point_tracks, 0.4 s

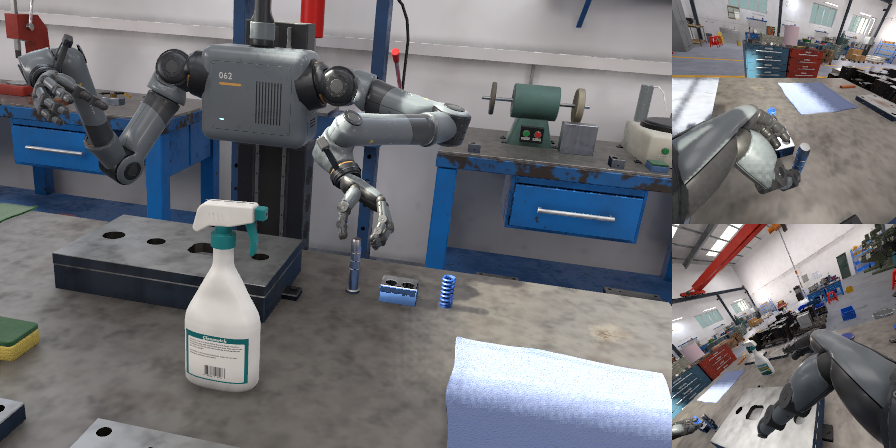R -498 -236 1210, 85 52 -10, -22 17 -96, 96, tips 17 -13 122, 29 106 124, 6 107 125, -18 107 121. L 46 21 1191, -23 89 -40, -96 -15 23, 44, tips 17 -16 123, 26 -77 124, 6 -77 124, -15 -77 121. Camera 507, 7 -94 -32
0: (34.5, 74.0, 1.222)
1: (100.3, 104.3, 1.265)
2: (64.1, 103.3, 1.154)
3: (0.017, -0.013, 0.122)
4: (0.029, 0.106, 0.124)
5: (0.006, 0.107, 0.125)
6: (-0.018, 0.107, 0.121)
10: (371.3, 180.8, 1.239)
11: (342.5, 231.4, 1.198)
12: (374.5, 236.4, 1.183)
13: (0.017, -0.016, 0.123)
14: (0.026, -0.077, 0.124)
15: (0.006, -0.077, 0.124)
16: (-0.015, -0.077, 0.121)

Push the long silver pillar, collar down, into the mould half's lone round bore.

0: (34.5, 74.0, 1.222)
1: (100.4, 104.3, 1.265)
2: (64.2, 103.2, 1.154)
10: (367.2, 199.6, 1.225)
11: (339.9, 251.7, 1.184)
12: (368.2, 256.4, 1.171)
13: (0.017, -0.021, 0.123)
14: (0.026, -0.072, 0.124)
15: (0.006, -0.073, 0.124)
16: (-0.015, -0.072, 0.121)
